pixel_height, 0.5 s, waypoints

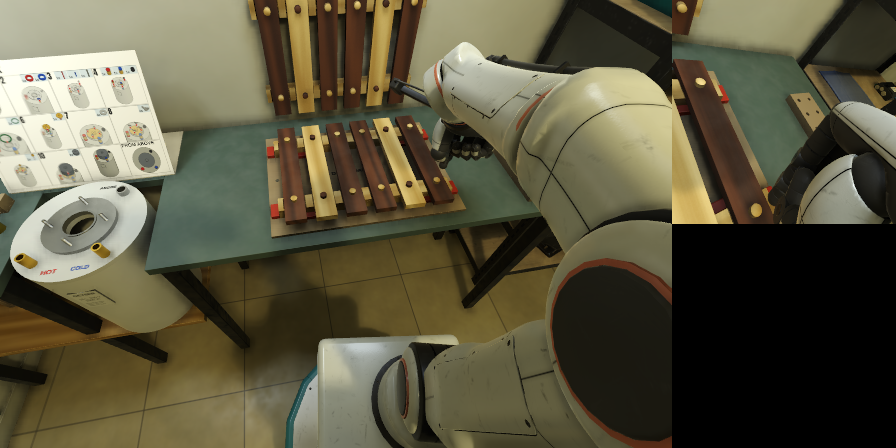R 258 493 526, 0 100 0, 70 0 71, 0, tips 30 63 114, 25 68 177, 9 62 106, -14 57 94, -31 55 85. Camera 603, 0 81 58, 100 0 0

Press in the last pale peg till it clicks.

R488140164500500500500t501500500i500500500r500500500l500500500
